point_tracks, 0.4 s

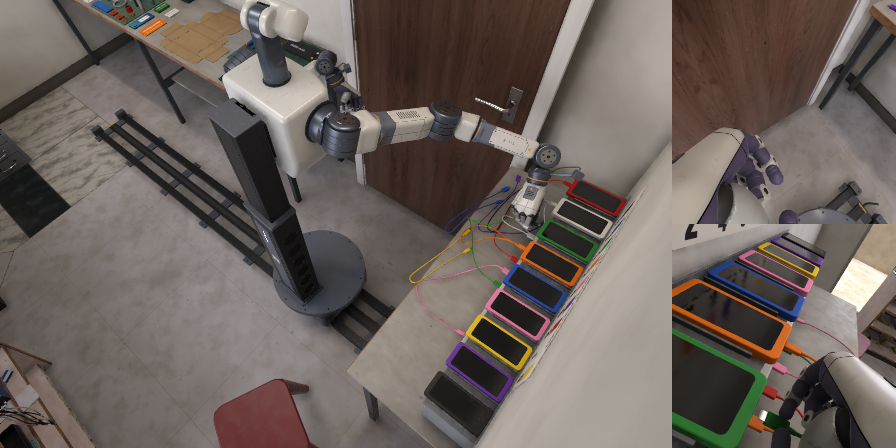R 615 2 1341, 27 68 69, -66 65 -38, 3, tips 17 31 106, 19 55 108, 6 45 65, -10 42 58, -22 41 52. L 62 -412 1643, 2 96 26, -81 17 -57, 14, tips 17 -26 106, 17 -67 108, 7 -43 74, -10 -40 66, -21 -39 60. Base. Camera 2104, -10 -54 -84
0: (531.8, 196.3, 1.258)
1: (531.8, 221.3, 1.345)
2: (528.2, 226.1, 1.336)
3: (0.017, 0.031, 0.106)
4: (0.019, 0.055, 0.108)
5: (0.006, 0.045, 0.065)
6: (-0.010, 0.042, 0.058)
7: (-0.022, 0.041, 0.052)
10: (350.8, 83.7, 1.612)
11: (347.5, 116.5, 1.634)
12: (354.5, 116.2, 1.653)
13: (0.017, -0.026, 0.106)
14: (0.017, -0.067, 0.108)
15: (0.007, -0.043, 0.074)
16: (-0.010, -0.040, 0.066)
17: (-0.021, -0.039, 0.060)
base: (0.000, 0.000, 0.000)

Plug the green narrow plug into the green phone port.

0: (537.5, 198.6, 1.249)
1: (531.6, 221.9, 1.345)
2: (528.3, 226.1, 1.337)
3: (0.017, 0.032, 0.105)
4: (0.020, 0.051, 0.106)
5: (0.006, 0.045, 0.064)
7: (-0.021, 0.041, 0.052)
10: (350.9, 83.8, 1.611)
11: (347.6, 116.6, 1.633)
12: (354.6, 116.3, 1.653)
13: (0.017, -0.026, 0.107)
15: (0.007, -0.043, 0.075)
17: (-0.021, -0.039, 0.059)
